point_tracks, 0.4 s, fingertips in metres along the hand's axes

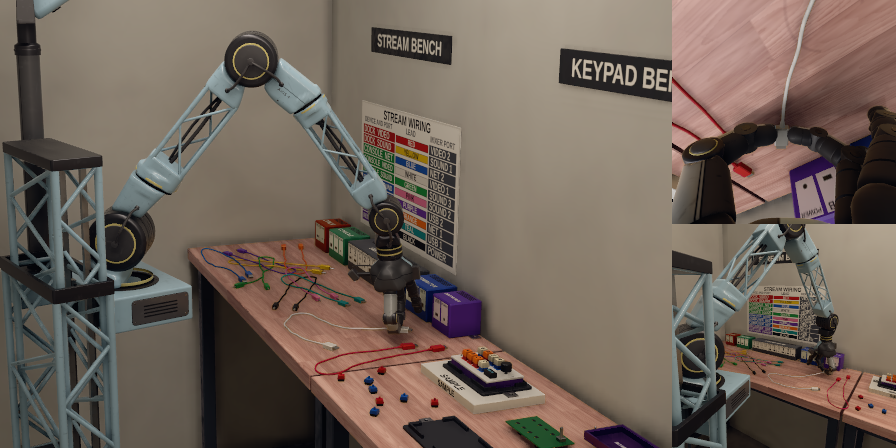R 146 243 2470, 12 95 28, 23 -30 92, 11, tips 0 -20 158, 30 112 166, 0 14 160, -30 112 167. Base. Camera 818, 1 -97 -23
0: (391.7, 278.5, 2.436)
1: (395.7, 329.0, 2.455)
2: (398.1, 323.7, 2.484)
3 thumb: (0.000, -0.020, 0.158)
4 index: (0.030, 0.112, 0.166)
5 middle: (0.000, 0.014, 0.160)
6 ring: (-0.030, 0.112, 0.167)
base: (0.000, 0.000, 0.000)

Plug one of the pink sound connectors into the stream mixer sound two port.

0: (391.9, 264.9, 2.428)
1: (396.4, 314.6, 2.453)
2: (397.9, 311.4, 2.471)
3 thumb: (0.000, -0.003, 0.147)
4 index: (0.030, 0.099, 0.174)
5 middle: (0.000, -0.012, 0.143)
6 ring: (-0.030, 0.099, 0.175)
